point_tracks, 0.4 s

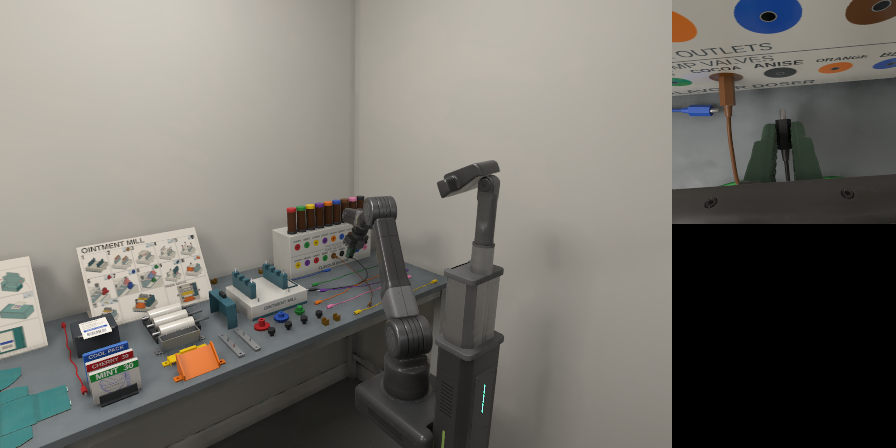R 64 146 1947, -28 77 58, 78 -17 60, 12. Base. Camera 732, -1 -96 -27
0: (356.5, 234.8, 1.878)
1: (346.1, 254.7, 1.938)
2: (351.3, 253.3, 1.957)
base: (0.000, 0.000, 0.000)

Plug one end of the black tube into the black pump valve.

0: (356.7, 234.8, 1.878)
1: (347.2, 254.5, 1.942)
2: (350.5, 253.6, 1.954)
